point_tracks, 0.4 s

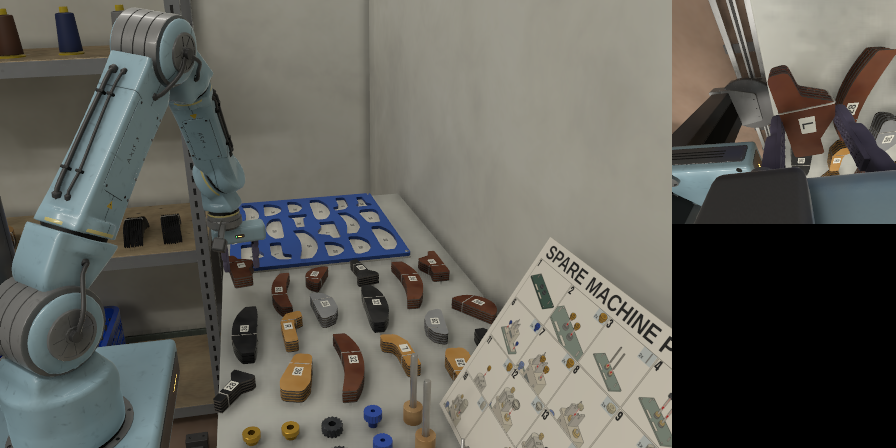R -218 85 1186, 4 93 37, 96 -13 25, 48. Base. Camera 1367, -3 -93 -37
0: (222.4, 209.4, 1.142)
1: (211.8, 266.8, 1.177)
2: (245.3, 261.8, 1.194)
base: (0.000, 0.000, 0.000)

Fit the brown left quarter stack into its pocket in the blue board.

0: (222.3, 208.9, 1.141)
1: (214.1, 266.0, 1.178)
2: (242.8, 261.6, 1.192)
base: (0.000, 0.004, 0.000)
